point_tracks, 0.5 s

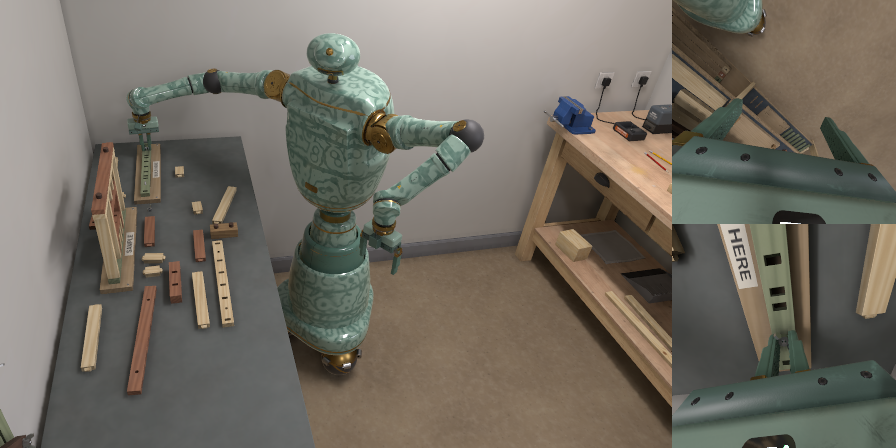R -759 -307 2222, -8 80 60, -94 15 -31, 14. L 129 112 1695, -7 80 59, 75 43 -50, 110. Base. Camera 2021, 7 -80 -60
0: (141.4, 118.9, 2.150)
1: (149.7, 145.8, 2.227)
2: (140.9, 146.6, 2.217)
10: (382.0, 228.4, 1.623)
11: (394.6, 269.7, 1.662)
12: (360.8, 250.0, 1.727)
base: (0.000, 0.000, 0.000)

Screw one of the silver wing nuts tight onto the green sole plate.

0: (141.6, 118.8, 2.150)
1: (148.2, 145.8, 2.225)
2: (142.7, 146.4, 2.218)
10: (382.1, 228.4, 1.623)
11: (394.7, 269.8, 1.662)
12: (360.9, 250.0, 1.727)
